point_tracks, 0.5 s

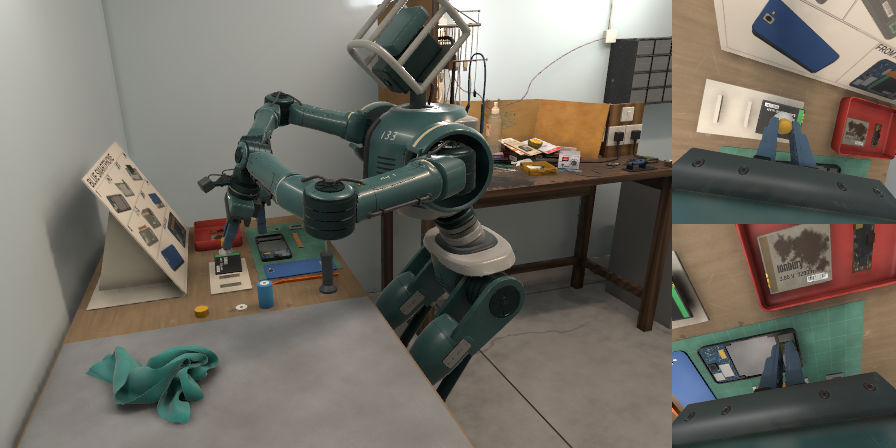R -191 10 1318, 5 94 33, -26 -31 91, 6. L -245 37 1148, -35 85 40, -25 -50 83, 17. Base. Camera 480, -4 -94 -33
0: (256.0, 181.9, 1.278)
1: (261.5, 228.5, 1.306)
2: (260.2, 225.3, 1.330)
10: (240.9, 193.1, 1.100)
11: (225.6, 235.4, 1.164)
12: (226.8, 243.9, 1.133)
base: (0.000, 0.000, 0.000)

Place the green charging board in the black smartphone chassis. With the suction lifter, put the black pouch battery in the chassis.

0: (256.1, 184.9, 1.279)
1: (261.2, 231.1, 1.309)
2: (260.2, 228.7, 1.328)
10: (240.9, 193.0, 1.101)
11: (226.0, 237.1, 1.158)
12: (226.6, 241.9, 1.141)
